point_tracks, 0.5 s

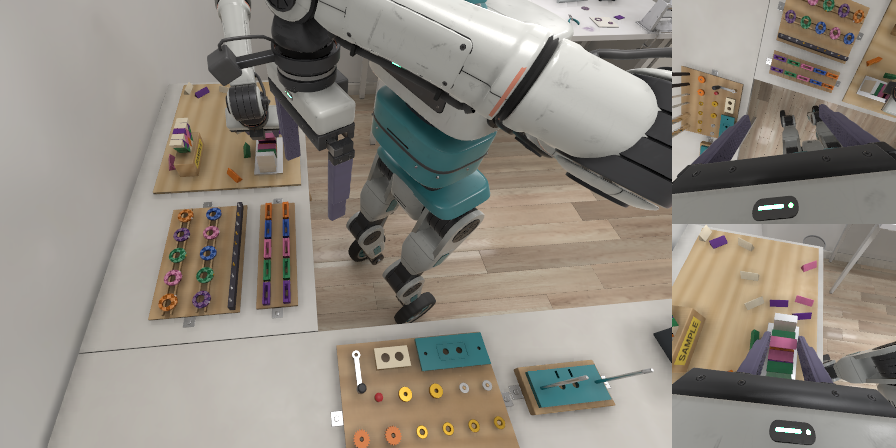R -196 -253 883, -7 -6 100, 100 -6 7, 49. L -35 -68 486, -2 56 83, -52 -72 47, 128. Base. Camera 1532, 2 -56 -83
0: (256.9, 120.4, 0.764)
1: (251.6, 132.3, 0.881)
2: (276.9, 131.2, 0.886)
10: (308.4, 110.9, 0.386)
11: (290.3, 148.7, 0.521)
12: (337.3, 212.0, 0.451)
base: (0.000, 0.000, 0.000)

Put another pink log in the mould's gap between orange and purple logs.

0: (258.0, 125.6, 0.778)
1: (253.0, 136.8, 0.894)
2: (276.5, 135.7, 0.899)
10: (308.5, 111.1, 0.386)
11: (290.3, 148.8, 0.520)
12: (337.4, 212.2, 0.451)
